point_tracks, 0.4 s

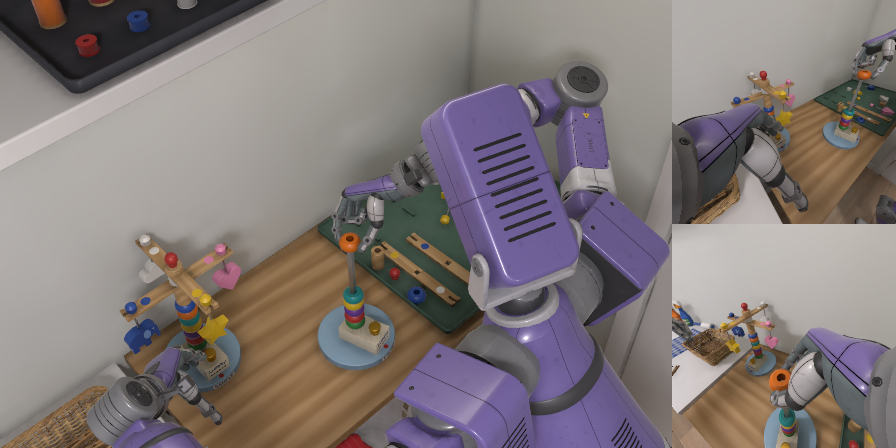R 25 28 1424, -29 92 25, -82 -37 43, 21, tips 15 21 124, 15 69 125, 6 45 63, -10 42 56. L -203 255 1262, 52 45 73, 35 66 -66, 96, tips 15 12 123, 21 -106 124, 4 -106 125, -13 -107 122. Base. Camera 1344, -6 -69 -72
0: (369.5, 175.1, 1.394)
1: (358.6, 243.3, 1.415)
2: (339.5, 234.5, 1.432)
3: (0.015, 0.021, 0.124)
4: (0.015, 0.069, 0.125)
5: (0.006, 0.045, 0.063)
6: (-0.010, 0.042, 0.056)
10: (152.8, 360.7, 1.175)
11: (214.5, 416.1, 1.224)
12: (196.4, 357.0, 1.300)
13: (0.015, 0.012, 0.123)
14: (0.021, -0.106, 0.124)
15: (0.004, -0.106, 0.125)
16: (-0.013, -0.107, 0.122)
base: (0.000, 0.000, 0.000)

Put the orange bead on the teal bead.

0: (370.1, 199.5, 1.436)
1: (356.1, 263.6, 1.461)
2: (344.6, 258.2, 1.472)
3: (0.016, 0.033, 0.122)
4: (0.016, 0.059, 0.123)
10: (152.7, 360.7, 1.175)
11: (214.4, 416.1, 1.224)
12: (196.3, 357.0, 1.300)
